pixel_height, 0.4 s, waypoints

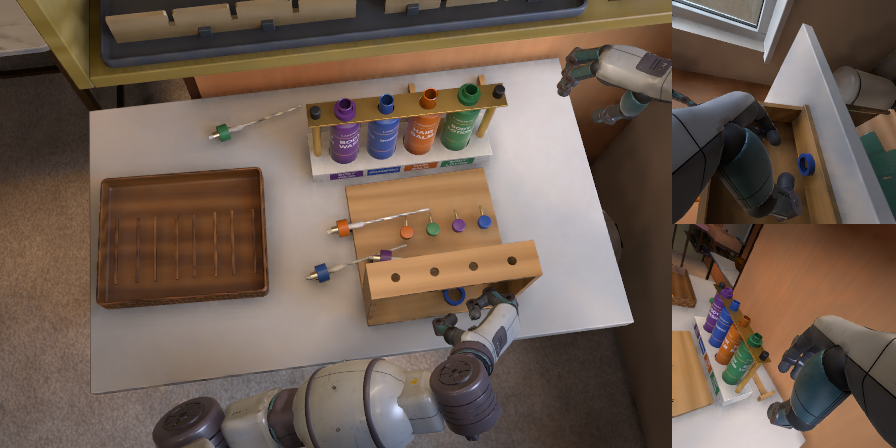R 402 926 544, -20 96 17, -74 -26 62, 47, tips 21 24 154, 30 92 155, 5 92 155. L 220 1114 245, -30 77 57, -88 0 -47, 27, tips 24 -25 133, 25 -91 135, 9 -54 93. Base. Camera 1195, 0 94 34, 100 0 0

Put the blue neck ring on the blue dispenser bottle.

R635101269503500504501t500500500i500500500m500501500 L459294039504503501501t500501500i500499499m500500500
